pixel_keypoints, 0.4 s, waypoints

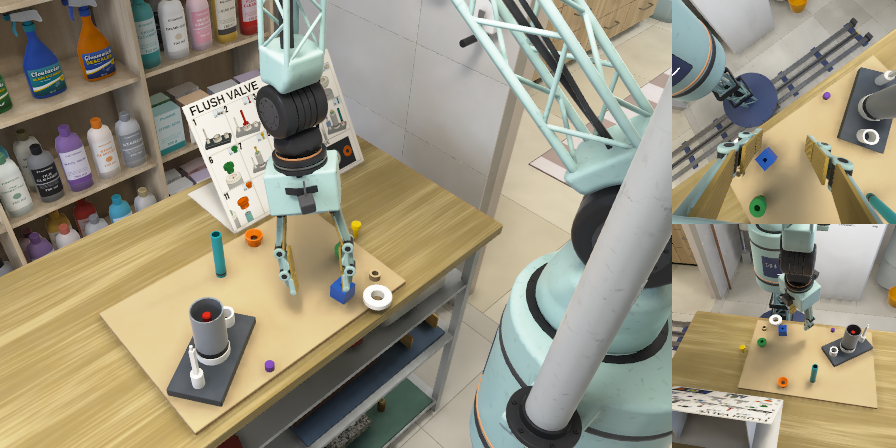R -31 101 1120, 11 85 52, -99 8 8, 83. Camera 946, 3 -74 -67

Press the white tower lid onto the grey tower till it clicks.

R509492547543557558497588522
